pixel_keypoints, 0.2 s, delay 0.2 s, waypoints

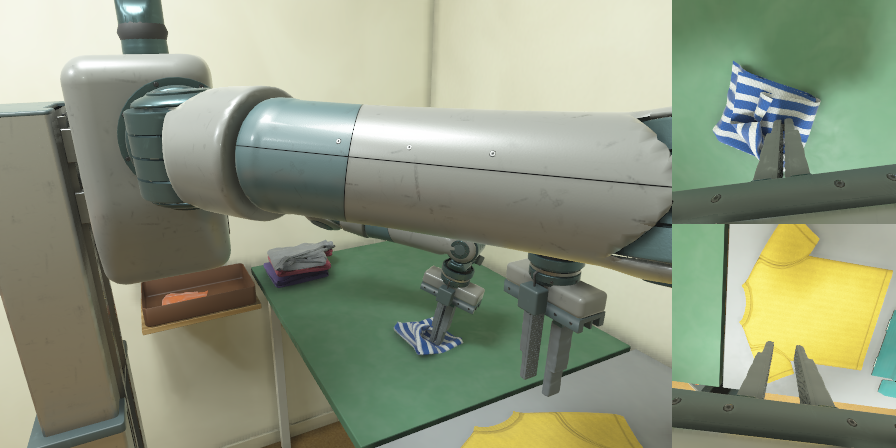R 301 227 666, 3 94 33, 40 29 -87, 31. L 241 271 1076, -14 89 44, 79 37 -49, 4. Base. Camera 1414, -3 -94 -33

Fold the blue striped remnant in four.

R711620500 L609606504604672500590661507 B500500499
